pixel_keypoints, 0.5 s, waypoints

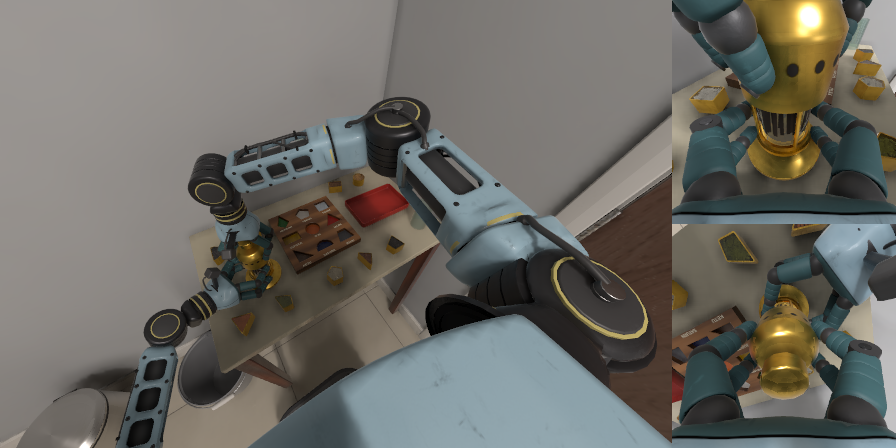R -206 66 547, -1 63 77, -99 9 -8, 53, tips 19 -34 130, 19 35 131, -19 35 131, -19 -34 131. L -210 117 601, 57 -42 70, 81 46 -38, 44, tips 18 30 130, 19 -30 131, -19 -38 131, -19 38 131. Base. Head -33 50. Camera 588, 0 -63 -77

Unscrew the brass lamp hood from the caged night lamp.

R399491498421524525409554471t499527493i500460485m500460485r500539485 L379607500427571504416556494t500481495i500535485m500544485r500455483 B500500500
